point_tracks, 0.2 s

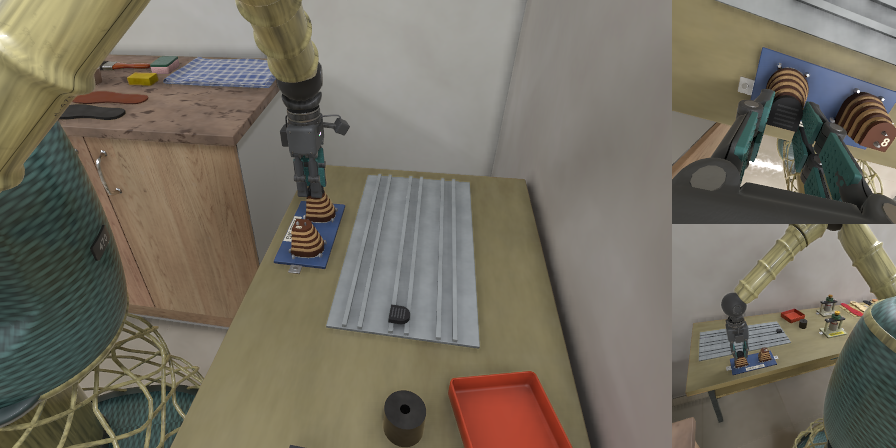R -52 -86 948, 6 79 61, -19 61 -77, 32. Base. Camera 591, -4 -79 -61
0: (304.9, 131.2, 0.875)
1: (313.6, 176.4, 0.968)
2: (307.8, 189.4, 0.928)
base: (0.000, 0.000, 0.000)

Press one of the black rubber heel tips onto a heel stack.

0: (305.6, 137.7, 0.884)
1: (313.5, 183.2, 0.972)
2: (309.0, 193.7, 0.940)
